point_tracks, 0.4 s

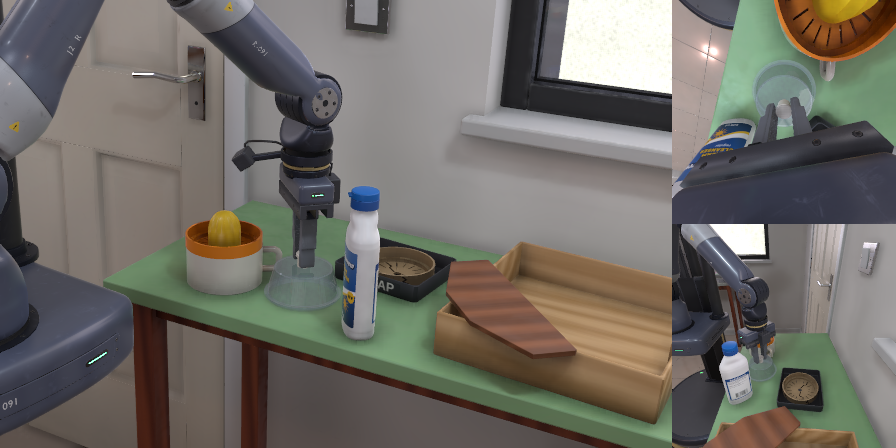R -45 42 1264, -4 93 36, -30 -36 88, 21. Base. Camera 1277, 4 -93 -36
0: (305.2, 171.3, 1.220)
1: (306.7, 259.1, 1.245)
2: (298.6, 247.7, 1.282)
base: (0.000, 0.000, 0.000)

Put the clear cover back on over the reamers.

0: (305.1, 157.8, 1.214)
1: (304.5, 243.5, 1.248)
2: (300.6, 238.1, 1.266)
